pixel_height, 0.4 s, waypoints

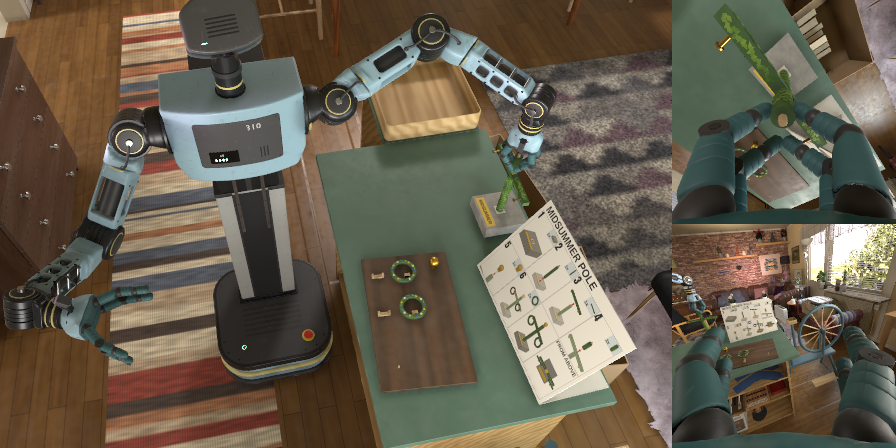R -403 1018 503, 99 7 -13, -14 11 -98, 112, tips 19 -66 131, 19 66 131, -19 66 131, -19 -66 131. L 472 1173 1050, 0 100 1, 88 1 -47, 16, tips 19 15 131, 19 -17 131, -19 -8 127, -19 6 128. Base. Camera 1444, -1 81 59, 100 1 0

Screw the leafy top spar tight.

R133323427500500500500 L510158271499623500484t499490497i500517493m500504498r500496498 B500500500
